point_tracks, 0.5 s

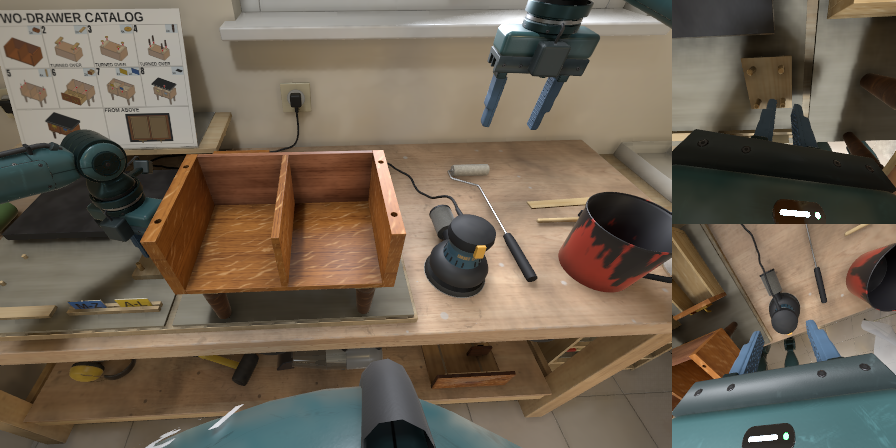R 270 -163 483, 0 71 71, 99 9 -9, 60. L -340 51 588, 0 71 71, 98 16 -15, 22. Base. Head 8 45. Camera 540, 0 -71 -71
0: (547.4, 28.4, 0.398)
1: (483.3, 116.0, 0.487)
2: (537.2, 119.1, 0.479)
10: (123.6, 202.2, 0.503)
11: (164.0, 252.1, 0.585)
12: (144.3, 248.3, 0.591)
base: (0.000, 0.000, 0.000)
head: (0.138, 0.787)

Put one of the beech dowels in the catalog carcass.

0: (547.4, 28.5, 0.398)
1: (483.3, 116.1, 0.487)
2: (537.2, 119.2, 0.479)
10: (125.9, 206.3, 0.509)
11: (165.7, 255.0, 0.591)
12: (146.1, 251.3, 0.597)
head: (0.141, 0.787)
